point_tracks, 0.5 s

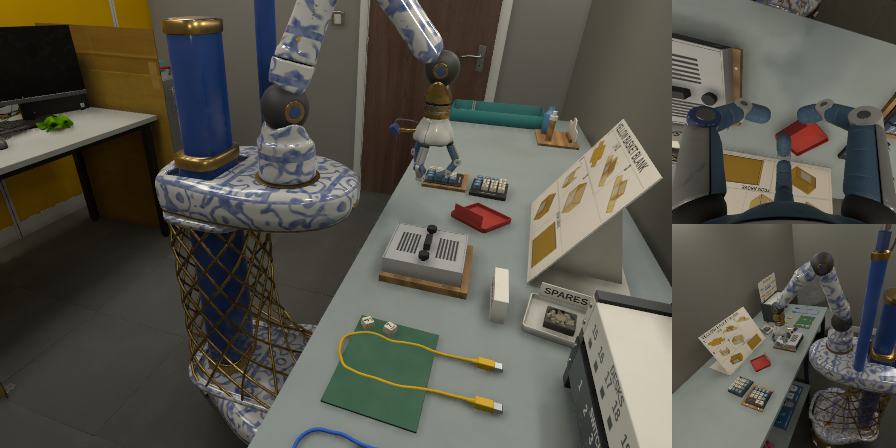R 223 -113 1033, -2 87 49, 59 -38 71, 33, tips 0 -25 133, 21 12 133, -21 12 133. Base. Camera 521, 2 -88 -48
0: (433.3, 127.8, 0.975)
1: (422.1, 179.8, 1.014)
2: (431.7, 173.2, 1.052)
3: (0.000, -0.025, 0.133)
4: (0.021, 0.012, 0.133)
5: (-0.021, 0.012, 0.133)
base: (0.000, 0.000, 0.000)

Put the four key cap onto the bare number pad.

0: (417.8, 147.1, 0.854)
1: (402.6, 204.2, 0.897)
2: (420.2, 198.0, 0.926)
3: (0.000, -0.025, 0.134)
4: (0.021, 0.012, 0.132)
